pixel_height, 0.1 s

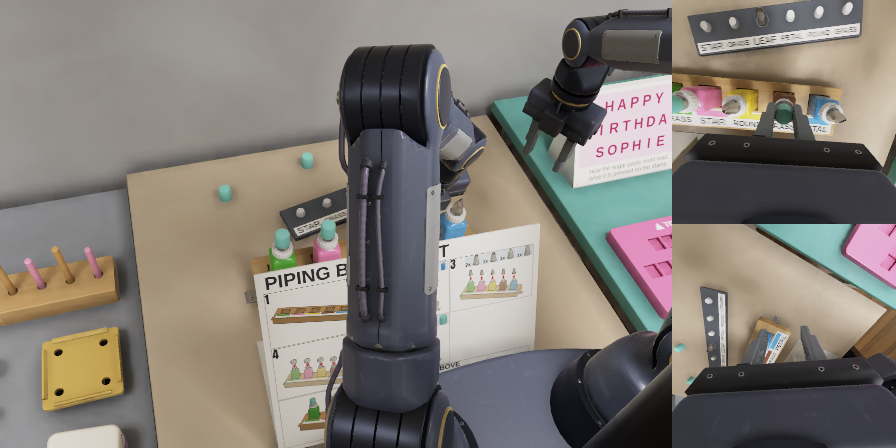R 390 720 742, 0 100 0, 73 0 -68, 47. L 184 813 694, -7 97 24, 96 0 28, 24. Base. Camera 951, 4 78 63, 100 -5 0

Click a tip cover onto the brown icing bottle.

R544154232 L415208138500500500513 B500500500
